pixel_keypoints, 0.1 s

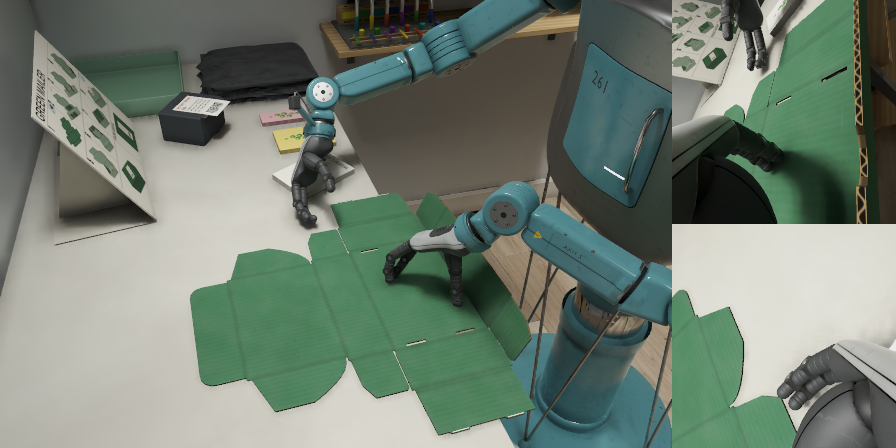R -33 -43 1119, 32 74 -60, -52 66 54, 65, tips 15 7 124, 21 87 125, 4 87 126. L 150 106 1001, -12 87 48, 85 34 -40, 96, tips 15 14 122, 21 -106 124, 4 -106 125. Base. Camera 722, -1 -78 -62

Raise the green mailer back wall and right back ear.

R464403500493441499470489502t499500500i500500500m500500500 L604505506617616506558578501t502496501i500500500m501500500 B500500500
